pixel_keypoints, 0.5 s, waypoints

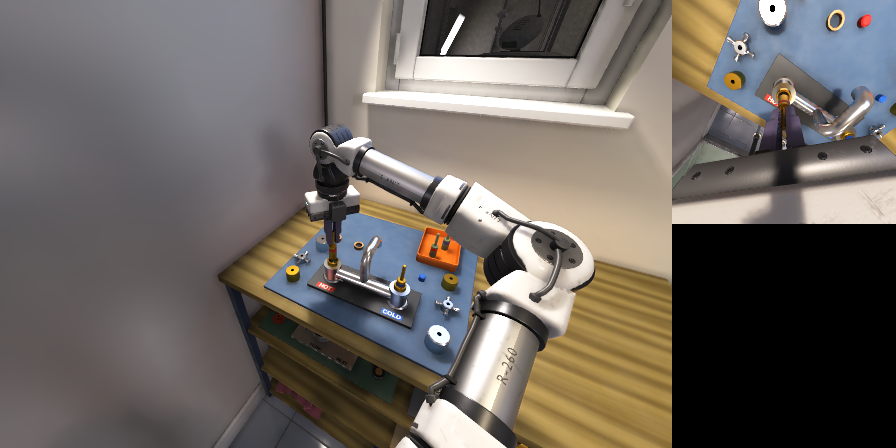R -8 33 602, 0 82 58, 94 -19 27, 7. Base. Camera 527, 0 -82 -58

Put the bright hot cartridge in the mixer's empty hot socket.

R495457509491524510499521506 B500500500
